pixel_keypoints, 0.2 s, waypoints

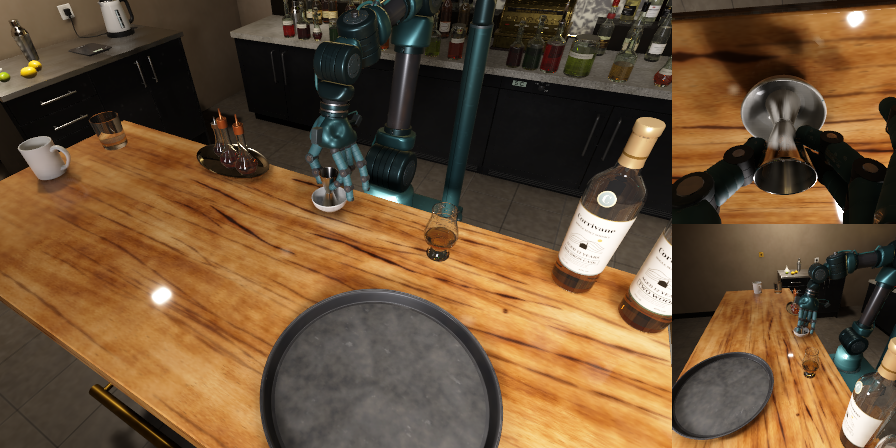R -16 -101 898, -8 86 50, 84 33 -44, 22, tips 0 -22 144, 35 78 145, 12 17 146, -12 18 147, -35 78 145. Camera 1635, -5 -76 -65

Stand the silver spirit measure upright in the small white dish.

R496355500483428502501437498t500500500i500500500m500501500r500501500l500500500
